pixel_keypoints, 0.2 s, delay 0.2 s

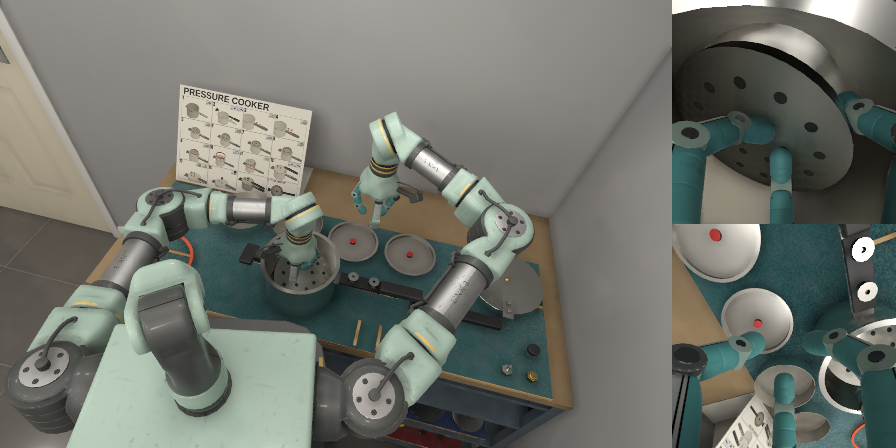R 90 -23 997, -8 64 76, -89 30 -34, 36, tips 0 -26 146, 23 13 147, -22 13 146. L -104 116 1063, -12 60 79, -80 -54 28, 42, tips 0 52 147, 14 -9 137, -15 -12 139. Base. Camera 976, 7 -64 -76

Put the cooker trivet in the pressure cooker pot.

R543431501546478502525490499t500499499i500500500m500500500 L462524498445548502473579494t500497499i523487509m476489508 B500500500
